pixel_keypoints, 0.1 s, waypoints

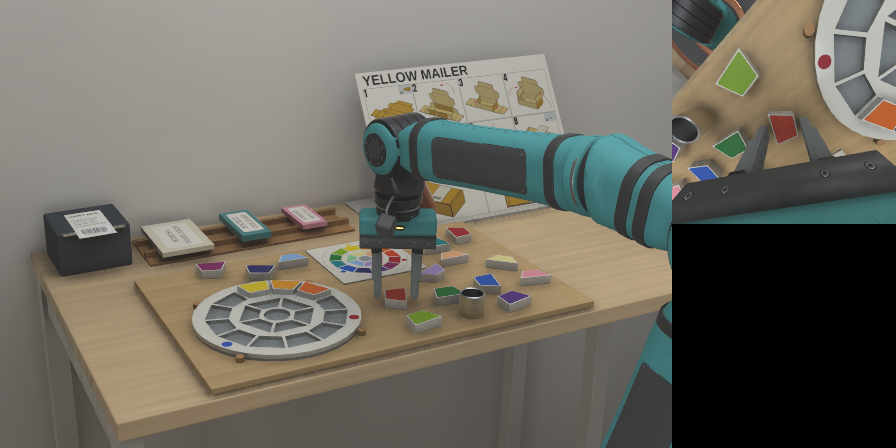R 90 97 1512, 0 93 36, -100 -1 2, 44. Camera 667, 0 -93 -36

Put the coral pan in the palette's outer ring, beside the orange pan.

R560486500580598501537597501
